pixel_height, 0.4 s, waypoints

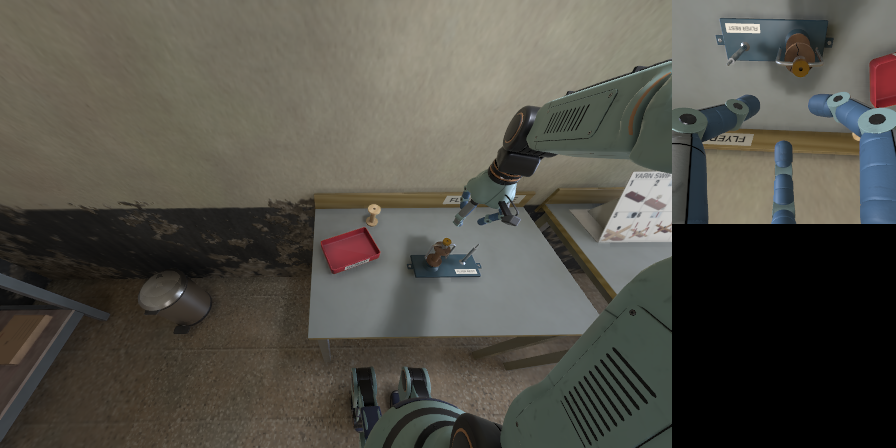R 350 454 378, 4 99 9, -88 -1 47, 49, tips 0 -32 147, 28 16 146, -29 16 146. Base. Head 0 52. Camera 722, 0 79 61, 100 0 0

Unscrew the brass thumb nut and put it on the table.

R461225222490504505501t500500500i501500500m499500500
